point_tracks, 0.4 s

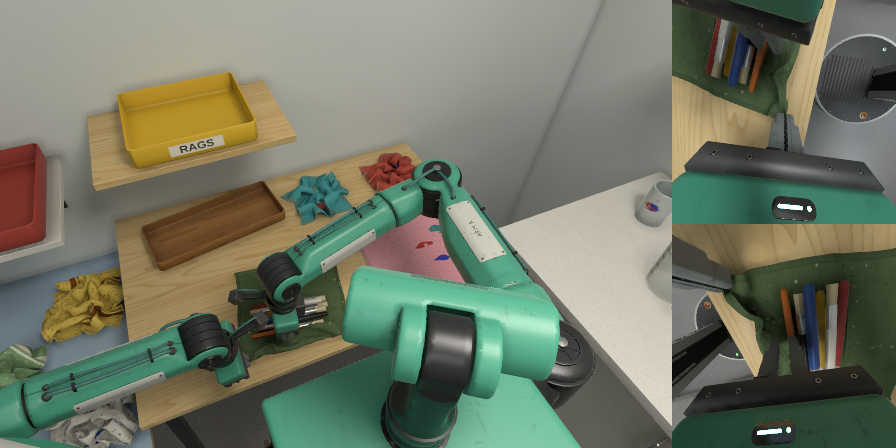R -115 238 987, -5 67 74, -25 -73 64, 15. L -194 290 930, 15 45 88, 38 80 -47, 2. Base. Camera 921, 1 -67 -74
0: (281.3, 300.7, 0.899)
1: (284.8, 336.8, 0.976)
2: (282.1, 323.0, 0.999)
10: (221.3, 349.7, 0.825)
11: (244.1, 366.1, 0.925)
12: (241.1, 356.2, 0.936)
base: (0.000, 0.000, 0.000)

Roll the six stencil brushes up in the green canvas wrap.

0: (281.8, 304.4, 0.894)
1: (285.3, 340.4, 0.971)
2: (282.5, 326.4, 0.994)
10: (221.3, 349.8, 0.825)
11: (244.2, 366.3, 0.925)
12: (241.1, 356.0, 0.936)
